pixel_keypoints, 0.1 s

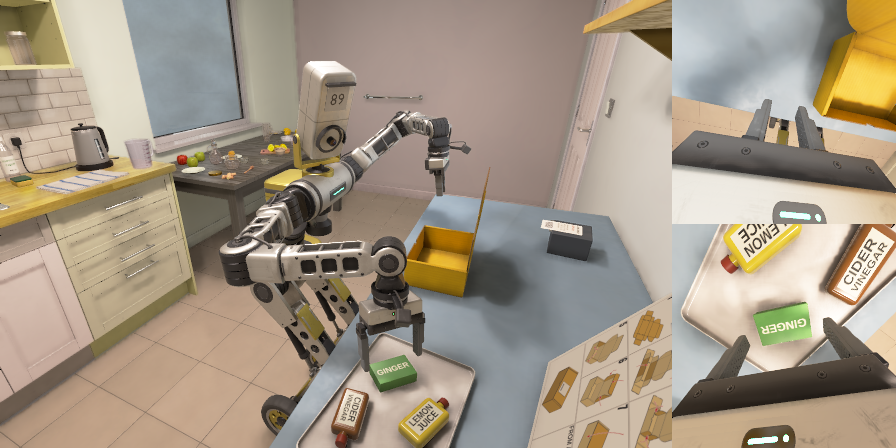R 110 258 702, 7 96 28, -94 15 -30, 103. L 356 -114 1219, 15 92 36, -42 39 -82, 35. Base. Camera 1434, -2 -91 -42

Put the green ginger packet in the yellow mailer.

R554630510582697509527723510 L601397500 B500500500
